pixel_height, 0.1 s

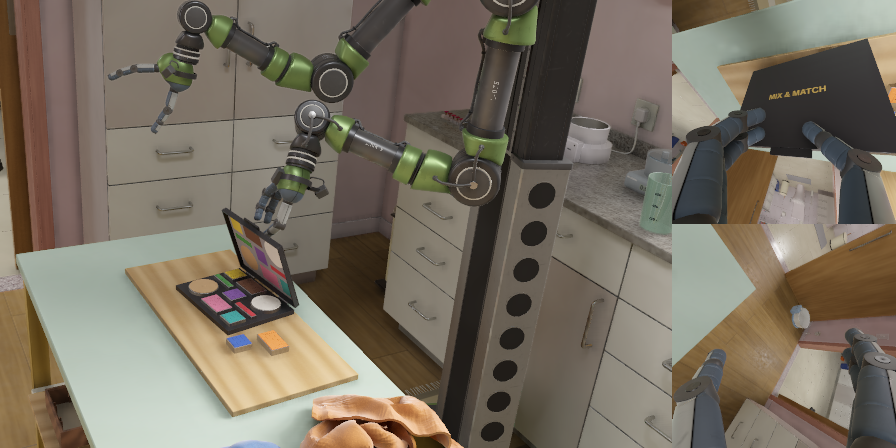R -413 531 1766, -76 64 -14, -65 -75 11, 126, tips 0 -75 146, 12 74 147, -12 74 147. L -85 691 1501, -42 90 11, 22 22 -95, 40, tips 0 29 146, 12 -28 147, -12 -28 147. Camera 871, 4 41 91, 100 -9 0

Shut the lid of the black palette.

R135100341i500500500m500500500 L246232169496497481501t500500500i500500500m500500500
